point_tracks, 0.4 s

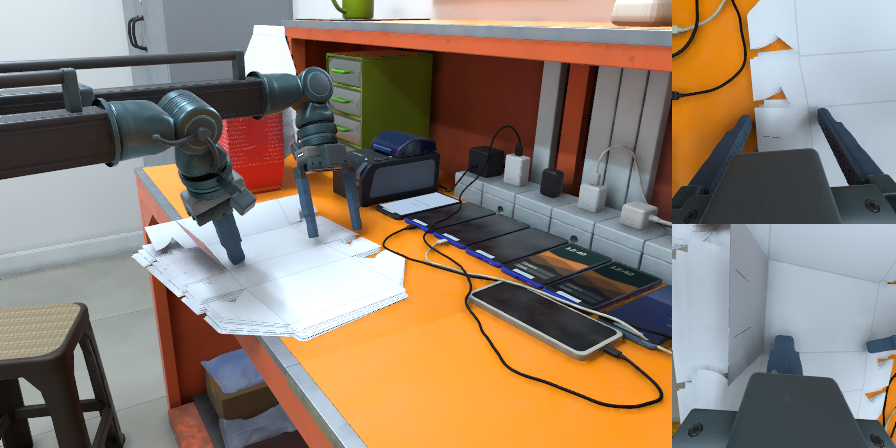R -152 47 854, 12 72 68, 78 -49 39, 0. L -1 5 952, 19 98 -4, -82 13 -56, 79. Camera 366, -1 -93 -36
0: (213.6, 193.8, 0.772)
1: (229.3, 257.1, 0.850)
2: (240.4, 250.3, 0.858)
10: (321.0, 156.7, 0.957)
11: (309.5, 229.9, 0.925)
12: (357.5, 221.9, 0.980)

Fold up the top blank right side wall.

0: (213.7, 193.7, 0.773)
1: (229.1, 257.1, 0.850)
2: (240.3, 250.3, 0.858)
10: (321.8, 157.5, 0.955)
11: (309.1, 231.1, 0.925)
12: (357.1, 223.1, 0.981)
